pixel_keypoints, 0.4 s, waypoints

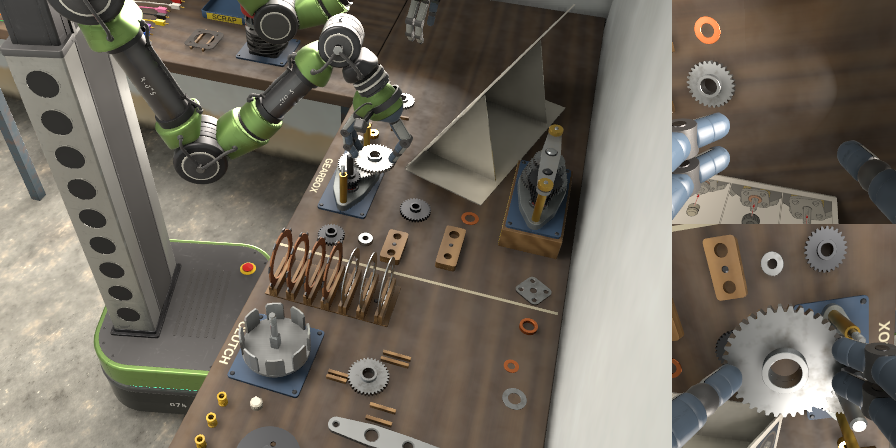R 75 -136 1322, 0 69 72, -93 -27 26, 55, tips 0 -35 144, 12 38 147, -12 37 146. L 209 -469 1671, 1 69 72, 50 -63 60, 67, tips 0 43 145, 12 -42 147, -12 -42 147. Base. Camera 1863, -1 -69 -72

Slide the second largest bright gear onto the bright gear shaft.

R523276590536352590507349579t500532489i500471493m500471493 L590141500594194501577221499t500501500i500500500m500500500 B500500500
